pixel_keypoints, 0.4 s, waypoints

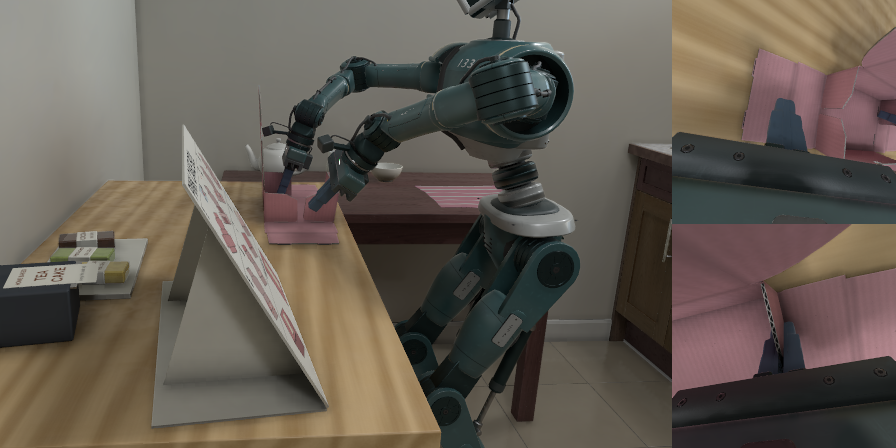R -140 -85 1639, -36 91 22, -11 -28 95, 2. L -41 -41 1285, -62 63 46, -8 -64 77, 0. Base. Camera 405, 3 -96 -28

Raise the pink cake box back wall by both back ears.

R462386501445452503445450498 L537448454495494463496506465 B500500500
